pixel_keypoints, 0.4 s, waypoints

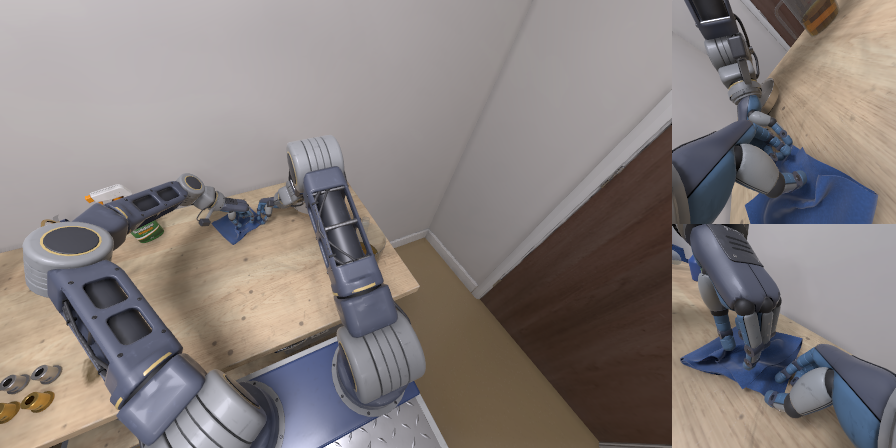R -281 -17 895, -43 83 36, -68 -56 48, 6, tips 12 26 104, 13 53 105, 5 37 62, -8 34 55. L -322 -5 847, 3 65 76, -89 36 -27, 15, tips 12 -20 104, 13 -59 105, 5 -36 63, -8 -34 56. Camera 680, 0 -66 -75

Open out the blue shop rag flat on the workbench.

R435451503426495506424491500t501500501i500501500m500500500r500500500 L401468532406506527418500530t500500501i500500499m500500499r500500500
